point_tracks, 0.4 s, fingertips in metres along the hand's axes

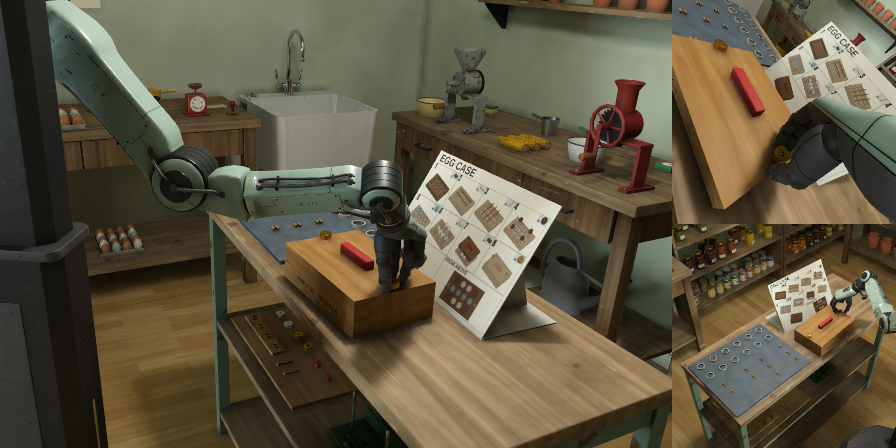R 112 109 1278, -3 93 36, 47 -31 83, 33, tips 19 30 149, 31 82 150, 9 82 150, -13 48 79. Base. Camera 674, 4 -93 -37
0: (395.2, 221.7, 1.235)
1: (386.1, 283.6, 1.256)
2: (396.9, 273.4, 1.300)
3 thumb: (0.019, 0.030, 0.149)
4 index: (0.031, 0.082, 0.150)
5 middle: (0.009, 0.082, 0.150)
6 ring: (-0.013, 0.048, 0.079)
base: (0.000, 0.000, 0.000)

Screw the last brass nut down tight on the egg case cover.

0: (396.0, 222.1, 1.234)
1: (392.3, 283.3, 1.259)
2: (391.6, 274.0, 1.297)
3 thumb: (0.019, 0.038, 0.149)
4 index: (0.031, 0.076, 0.150)
5 middle: (0.009, 0.075, 0.150)
